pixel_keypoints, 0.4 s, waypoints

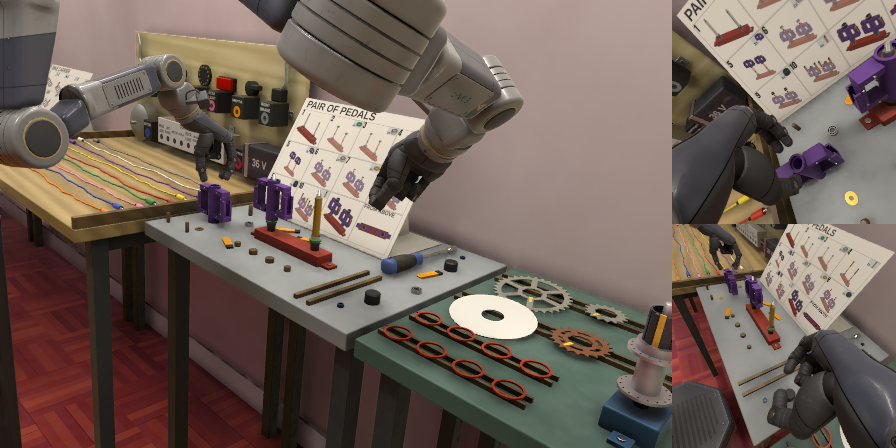R 51 -27 804, -55 79 27, 4 -30 95, 11, tips 18 29 106, 18 65 108, 7 43 74, -10 40 66, -21 39 60. L -261 -107 1197, -9 95 30, -70 16 -70, 36, tips 15 -21 125, 24 -72 125, 6 -72 126, -10 -40 66, -21 -39 59. Base. Camera 390, 9 -95 -30

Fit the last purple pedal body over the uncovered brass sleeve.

R582368500534476497534465503t500500500i499501500m500500499r500500500l500500500 L380360506369444509387441503t500494500i500505500m500506499r500500500l501500499 B500500500
